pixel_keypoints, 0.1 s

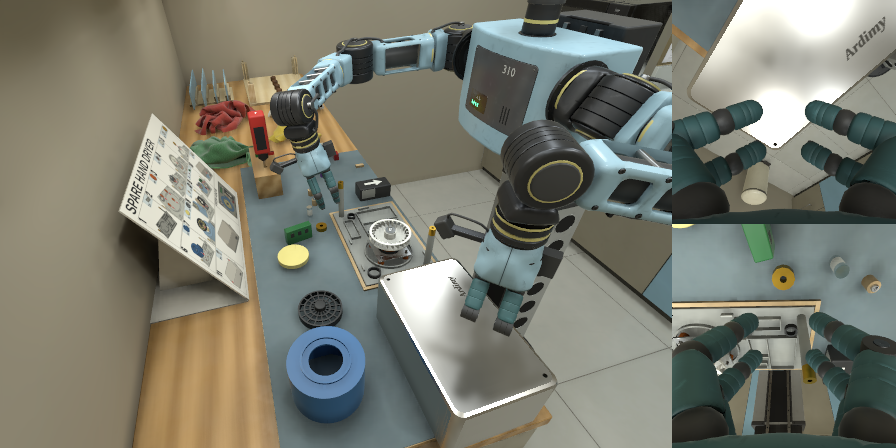R -24 -70 848, 27 71 65, -26 -59 76, 40, tips 18 -28 131, 19 28 131, -19 28 131, -19 -28 131. L 206 115 485, 3 78 62, 53 -54 66, 28, tips 19 22 110, 19 -22 109, -19 -22 109, -19 22 109. Base. Camera 1440, -3 -79 -62

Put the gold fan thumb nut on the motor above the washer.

R474411527493484522486461527t500500500i500500500m500500500r500500500 L676526500655609497647643503t500501500i500500500m500500500r500500500 B500500500
